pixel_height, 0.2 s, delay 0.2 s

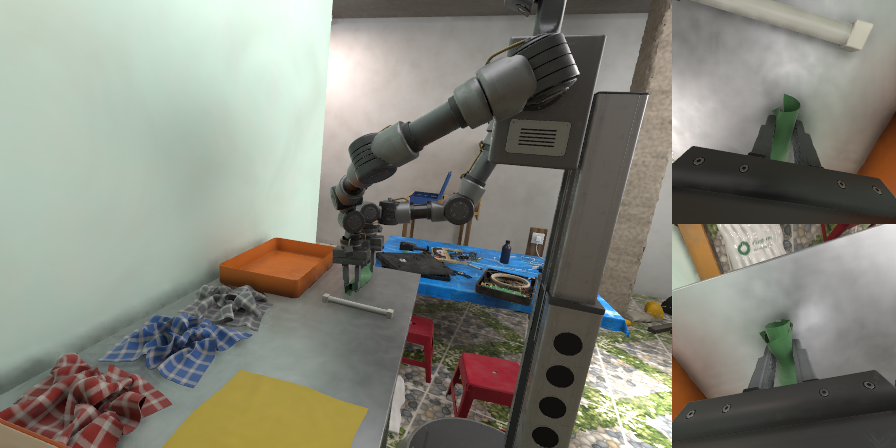R 151 429 1248, 10 99 -4, 93 -10 -34, 23. L 85 430 1076, 10 99 -3, -93 10 34, 24. Base. Camera 452, 2 21 98, 100 -8 0

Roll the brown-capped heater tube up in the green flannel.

R366268019504500511498 L350284020504500510498 B500500500
